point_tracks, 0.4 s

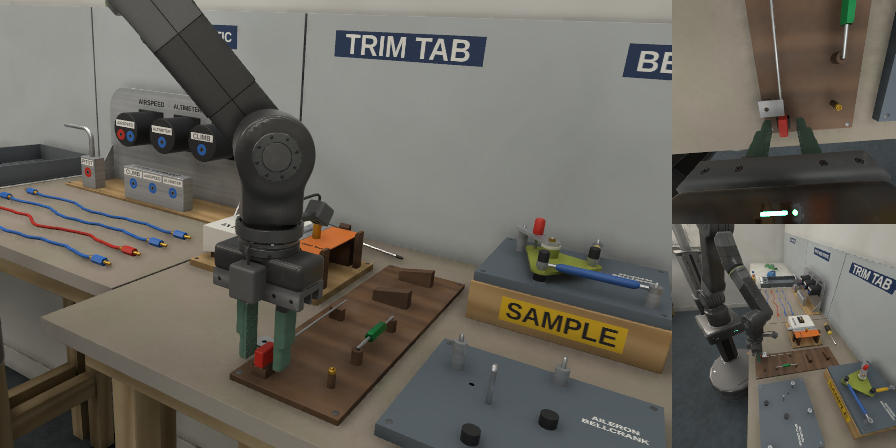R -79 141 587, -7 96 29, 87 20 -45, 35. Base. Camera 345, 8 -96 -29
0: (267.9, 248.4, 0.553)
1: (244.0, 342.9, 0.600)
2: (284.2, 358.5, 0.575)
base: (0.000, 0.000, 0.000)

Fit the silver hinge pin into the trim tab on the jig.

0: (268.2, 248.3, 0.552)
1: (256.5, 347.7, 0.591)
2: (271.3, 353.3, 0.582)
